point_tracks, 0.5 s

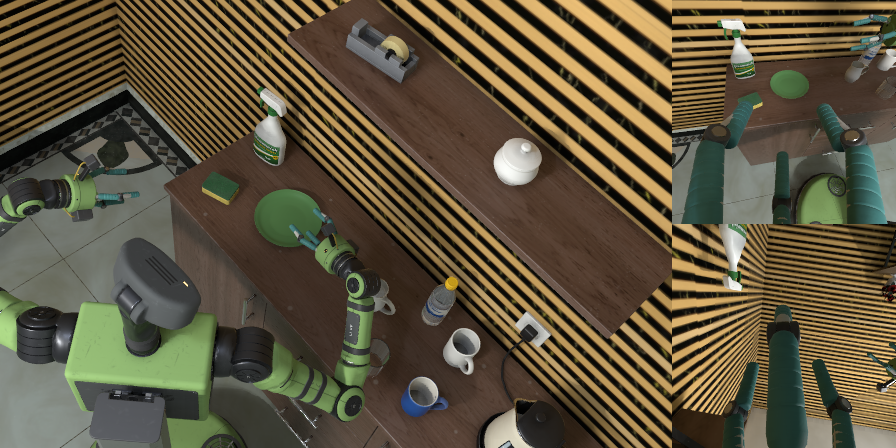R -72 2 1836, -59 -59 54, -61 77 18, 69. L -485 -81 1710, 70 -10 70, 69 33 -64, 69. Camera 1868, 14 -52 -84
0: (334.5, 253.7, 1.771)
1: (316.6, 209.8, 1.828)
2: (295.0, 237.6, 1.844)
10: (75.2, 191.8, 1.625)
11: (134.5, 194.0, 1.681)
12: (115.0, 182.4, 1.738)

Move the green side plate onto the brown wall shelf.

0: (333.5, 262.1, 1.840)
1: (313.8, 222.7, 1.899)
2: (302.6, 245.5, 1.928)
10: (120.9, 189.8, 1.755)
11: (173.3, 192.7, 1.812)
12: (158.0, 192.9, 1.864)
